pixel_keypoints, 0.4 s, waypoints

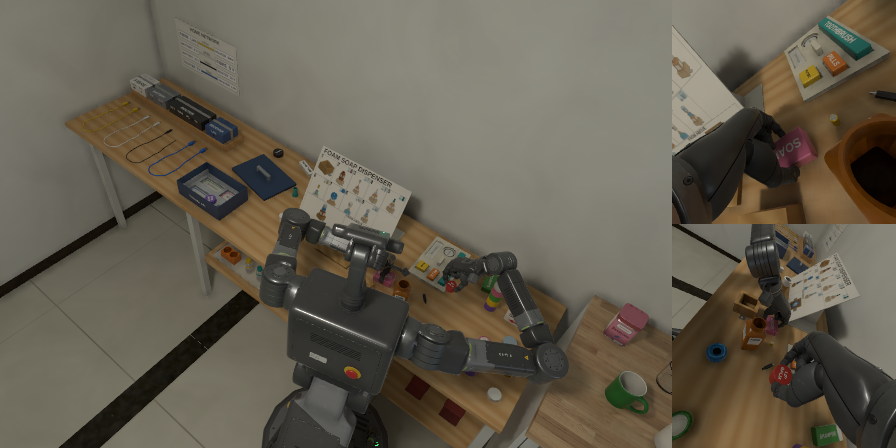R 386 203 1627, -15 73 67, -64 -59 50, 15, tips 15 26 124, 15 68 125, 7 45 63, -10 43 56, -22 42 51. L 186 192 1840, -7 68 73, -47 62 -63, 32, tips 15 -13 124, 15 -79 125, 6 -43 74, -10 -40 66, -21 -39 60. Base. Camera 1482, 8 -68 -72

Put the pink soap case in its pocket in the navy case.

R625553500616592502612586498t501516496i502485496m500500500r500500500l500500500 L553544500546578503549569497t501481497i502518497m500500495r500500495l501499496 B500500500
